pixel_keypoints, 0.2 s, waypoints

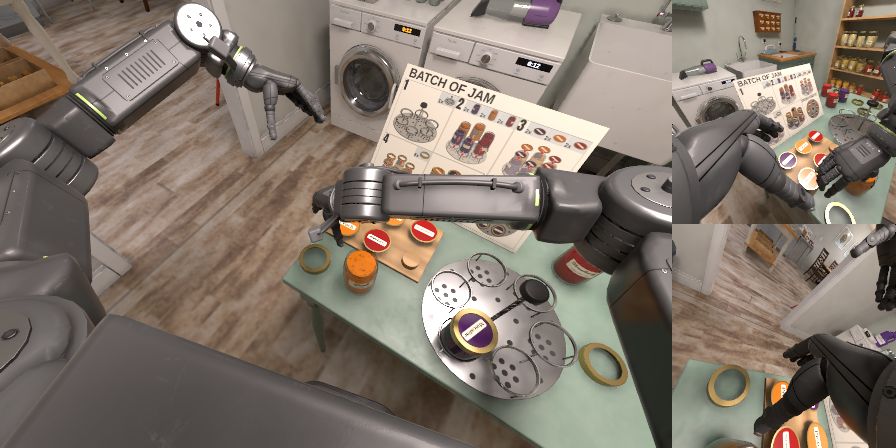R -17 0 575, 0 57 82, -49 -71 50, 81, tips 12 -11 103, 18 85 105, 3 89 106, -10 90 102, -24 88 86. L -71 -182 526, 34 88 32, -84 44 -31, 81, tips 13 11 103, 18 -89 104, 4 -89 105, -10 -90 102, -24 -87 86. Base. Camera 601, 0 -57 -82

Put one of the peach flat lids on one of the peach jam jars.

R512424602522507590500459583t500500500i500503499m500500500r500500500l500500500 L434248500i500500500m500500500r500500500l500499500 B500500500
